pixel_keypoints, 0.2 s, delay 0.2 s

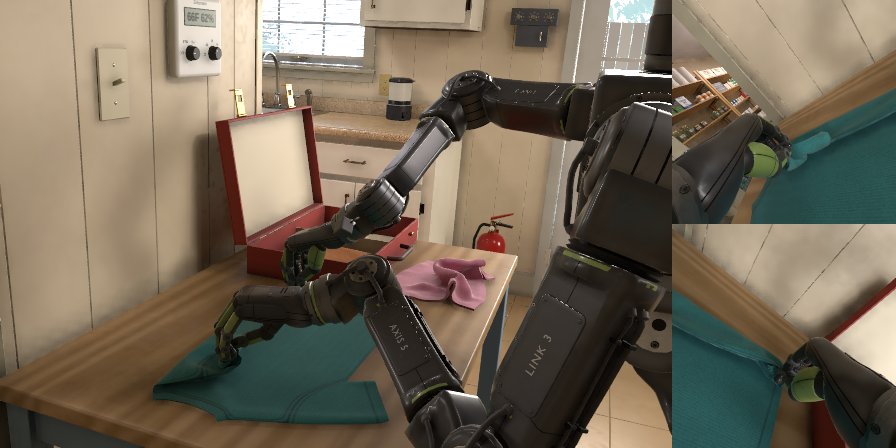R -69 113 1148, -22 92 33, -90 -32 30, 0, tips 13 56 117, 21 47 123, 3 58 127, -12 48 122, -28 50 110. L -142 174 894, -53 80 29, 84 55 3, 0, tips 20 -54 119, 23 -62 127, 5 -47 121, -12 -50 122, -27 -52 109. Base. Camera 461, 4 -96 -27

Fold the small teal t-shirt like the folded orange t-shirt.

R480504497472600496462594496t507519487i499485492m501486493r500500500l500500500 L440594503t500478485i497528488m500502499r500500500l500500500 B500500500
